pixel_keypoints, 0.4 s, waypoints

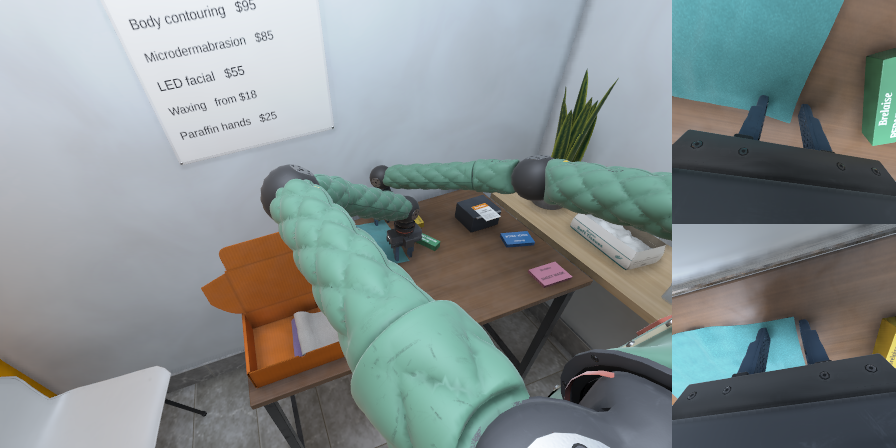R 189 -13 1307, 10 77 63, 95 -25 16, 39. L 242 113 1146, 10 77 63, 96 -25 15, 40. Base. Camera 856, -12 -76 -64

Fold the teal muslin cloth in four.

R543460503539497503549493502 L566510501571544501559549502 B500500500
